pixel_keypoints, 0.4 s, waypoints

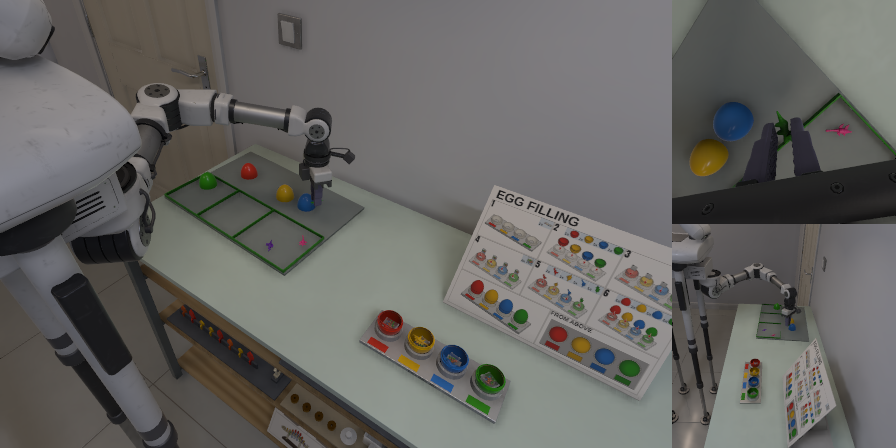R -55 -70 1107, -5 75 65, 33 63 -70, 16. Base. Camera 761, 5 -76 -65

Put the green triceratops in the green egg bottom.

R518451406514502411515512414 B500500500
